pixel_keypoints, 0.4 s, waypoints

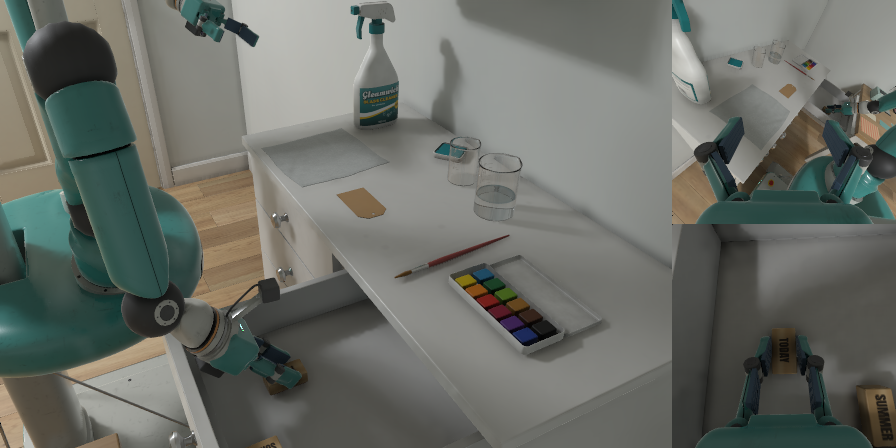R -76 208 847, 61 47 64, 43 48 -76, 32. L -192 -365 1156, 72 62 -31, -51 17 -84, 96. Camera 667, -3 -84 -54

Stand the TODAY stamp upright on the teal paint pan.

R387668499442696495452726503 L364178500
